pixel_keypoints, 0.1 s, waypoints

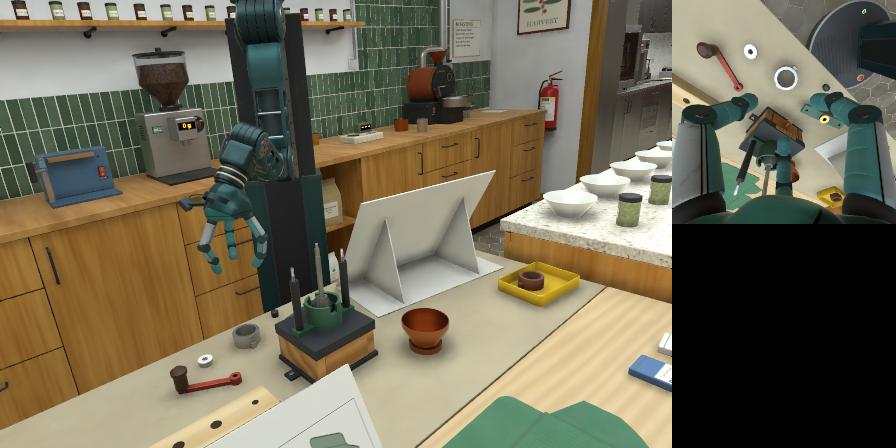R -205 74 904, 7 96 29, 65 -26 71, 70, tips 0 -43 152, 37 22 152, -37 22 152. Base. Camera 1334, -8 -94 -32

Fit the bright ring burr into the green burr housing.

R395508521387604515419577526t500500500i500501500m500501500 B500500499
